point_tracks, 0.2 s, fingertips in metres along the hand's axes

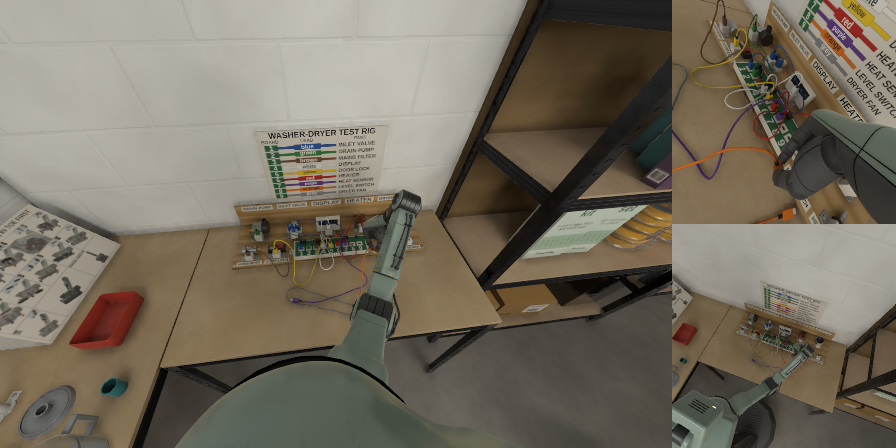R 152 90 884, 12 83 54, -60 -38 71, 1, tips 20 42 147, 22 71 149, 9 54 75, -13 52 67. Base. Head -17 46. Camera 1627, 0 -70 -72
0: (372.7, 220.4, 0.819)
1: (375.4, 247.1, 0.876)
2: (371.6, 244.7, 0.891)
3 thumb: (0.020, 0.042, 0.147)
4 index: (0.022, 0.071, 0.149)
5 middle: (0.009, 0.054, 0.075)
6 ring: (-0.013, 0.052, 0.067)
base: (0.000, 0.000, 0.000)
head: (-0.296, 0.800)

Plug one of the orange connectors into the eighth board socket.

0: (371.2, 217.7, 0.824)
1: (372.2, 246.2, 0.872)
2: (369.9, 243.6, 0.889)
3 thumb: (0.023, 0.062, 0.140)
4 index: (0.025, 0.051, 0.141)
5 middle: (0.009, 0.053, 0.076)
